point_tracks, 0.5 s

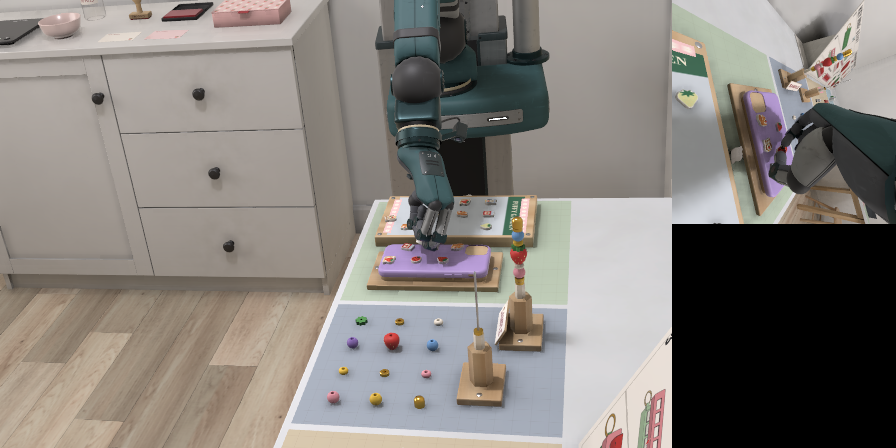R 120 31 1408, -21 91 37, 28 42 -86, 4, tips 18 33 107, 19 59 108, 6 45 65. Camera 733, -12 -88 -46
0: (440.0, 167.3, 1.364)
1: (415.9, 241.3, 1.418)
2: (421.9, 248.7, 1.398)
3: (0.018, 0.033, 0.107)
4: (0.019, 0.059, 0.108)
5: (0.006, 0.045, 0.065)

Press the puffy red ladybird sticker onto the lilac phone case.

0: (439.0, 168.8, 1.363)
1: (414.8, 243.5, 1.415)
2: (419.9, 249.6, 1.398)
3: (0.018, 0.036, 0.105)
4: (0.019, 0.056, 0.107)
5: (0.006, 0.044, 0.067)
